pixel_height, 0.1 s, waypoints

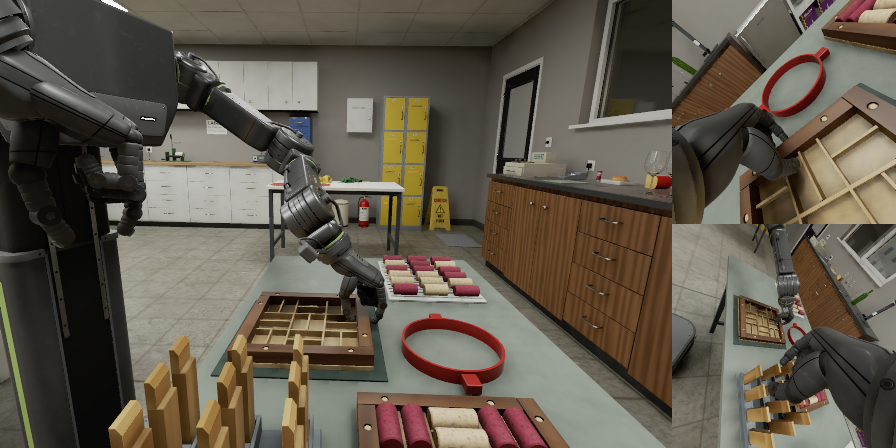R -182 59 253, 0 100 0, 64 0 77, 15, tips 12 20 104, 13 60 105, 5 36 62, -9 34 55, -18 32 50. L 51 275 532, -1 100 -2, -100 -1 1, 15, tips 12 -20 104, 13 -59 105, 6 -36 59, -8 -34 52, -18 -33 46. Base. Camera 301, 0 21 98, 100 -2 0

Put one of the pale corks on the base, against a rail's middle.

R095226242500499500499t500501500i500499500m500500500r500500500l501500499 L363305047500500499505t501504500i500496500m500500502r500500502l500500503 B500500500
